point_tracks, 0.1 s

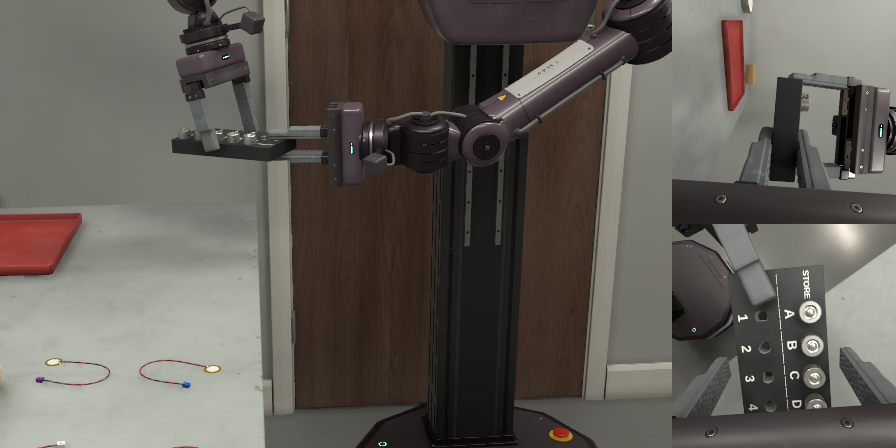R -150 -129 1491, 24 95 21, -43 30 -85, 100. L -82 -112 1480, -100 0 10, -3 -95 -32, 20. Camera 533, -1 -95 -32
0: (207.9, 49.9, 1.466)
1: (251.0, 123.4, 1.542)
2: (207.7, 142.1, 1.440)
10: (361.6, 143.0, 1.468)
11: (276.5, 130.0, 1.473)
12: (277.9, 157.3, 1.486)

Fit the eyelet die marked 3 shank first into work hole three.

0: (208.0, 45.0, 1.464)
1: (251.1, 118.8, 1.540)
2: (207.6, 137.2, 1.438)
10: (361.7, 143.1, 1.468)
11: (277.0, 135.0, 1.476)
12: (277.4, 148.7, 1.482)
